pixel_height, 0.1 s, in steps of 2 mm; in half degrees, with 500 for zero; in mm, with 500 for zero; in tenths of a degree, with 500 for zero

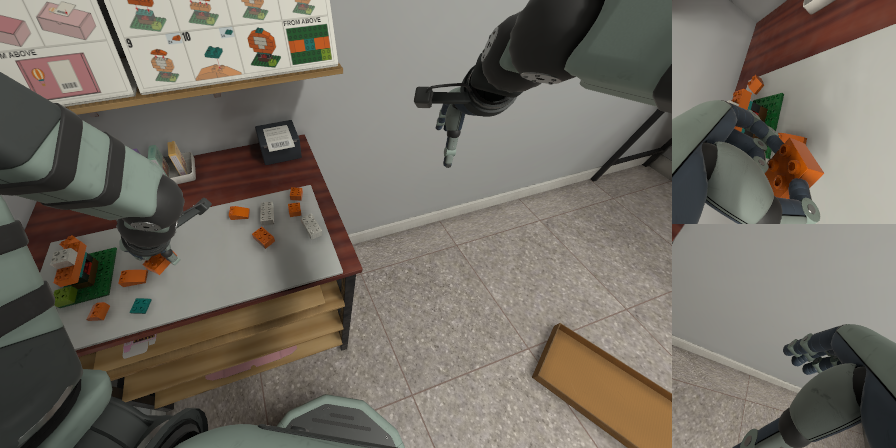R 184 295 400, 0 100 0, 14 0 99, 81, tips 13 -10 103, 18 89 104, 3 90 105, -11 90 102. L -340 483 290, 0 100 -1, 91 0 -42, 16, tips 14 -19 91, 14 -58 92, 5 -37 53, -8 -35 48. Base. Camera 1399, 0 79 61, 100 0 0

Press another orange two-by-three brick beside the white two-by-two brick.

R444141552500500500500 L132255463500479501485t501486495i502514494m500500500r499499499 B500500500
